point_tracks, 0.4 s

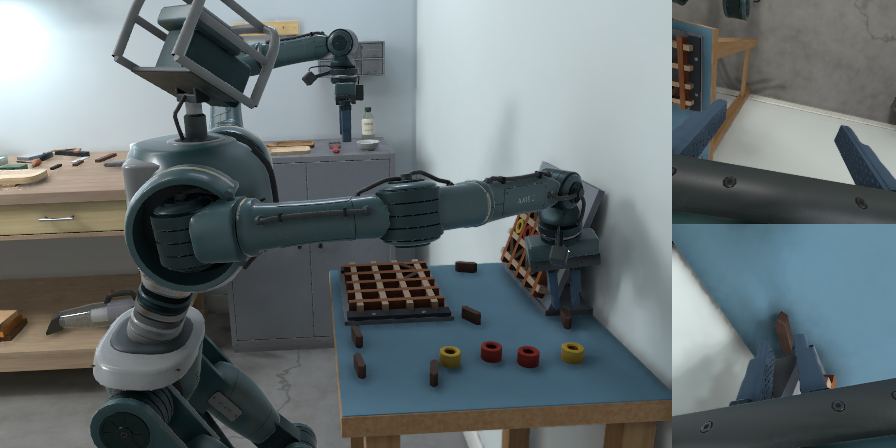R 399 130 1033, 21 90 39, -97 14 20, 22. L 23 -219 1429, 3 96 29, -4 -29 96, 110. Base. Camera 491, -3 -96 -29
0: (559.9, 236.7, 0.986)
1: (576.7, 296.5, 1.028)
2: (551.6, 299.2, 1.037)
10: (342.9, 81.0, 1.394)
11: (342.9, 128.4, 1.491)
12: (346.0, 136.2, 1.367)
base: (0.000, 0.000, 0.000)

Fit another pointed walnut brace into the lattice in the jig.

0: (560.4, 247.8, 0.994)
1: (577.1, 306.6, 1.037)
2: (552.1, 309.2, 1.046)
10: (342.9, 81.1, 1.394)
11: (342.9, 128.4, 1.491)
12: (345.9, 136.3, 1.367)
